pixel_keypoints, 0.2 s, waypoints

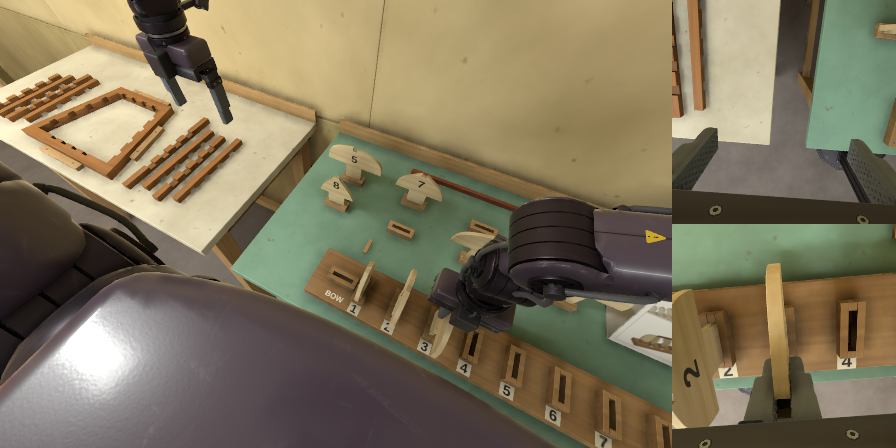R 209 169 497, 0 53 85, 88 40 -25, 9. L -259 -227 517, 0 54 84, 88 40 -25, 110. Base. Head 28 57. Camera 646, 0 -54 -84

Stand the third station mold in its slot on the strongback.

R638606511604631506615639511 L334220500 B500500500
